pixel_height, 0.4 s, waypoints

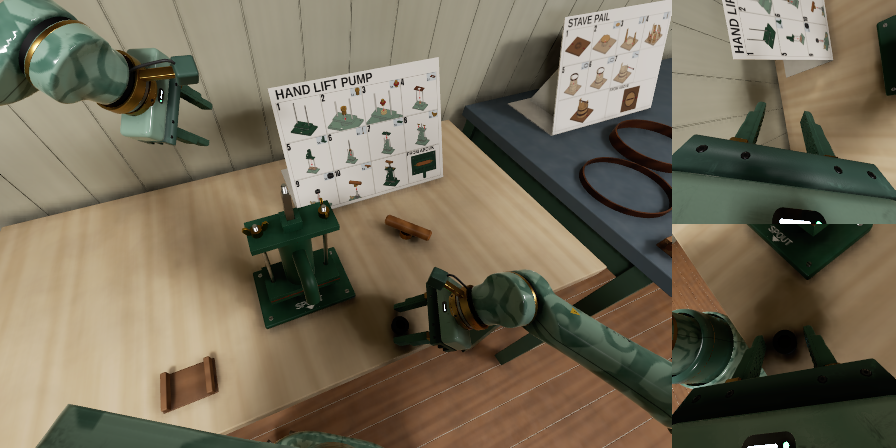R 125 565 200, -67 74 8, 12 1 99, 54. L -222 284 434, 24 76 60, -10 63 -77, 50. Base. Head 9 52. Camera 584, 0 79 62, 100 0 0

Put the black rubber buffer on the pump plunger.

R401323018500501500500 L200122300 B500500500
